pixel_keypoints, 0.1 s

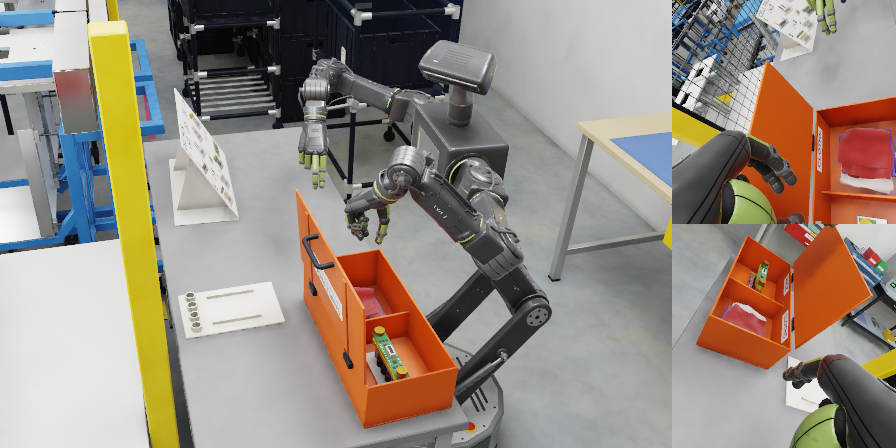R -46 -138 2027, -4 83 56, -1 56 -83, 96, tips 15 -12 123, 24 106 124, 7 106 126, -10 40 66, -22 39 60. L 74 24 1595, 6 86 50, 78 27 -56, 25, tips 15 -27 124, 24 -67 126, 6 -67 125, -10 -40 66, -22 -39 59. Base. Camera 1257, 3 -83 -55

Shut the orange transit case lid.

R483364500t500501500i500500500m500500500r500500500l500500500 L525437496538515497519508495t500500500i499501499m500500500r500500500l500500500 B500500500
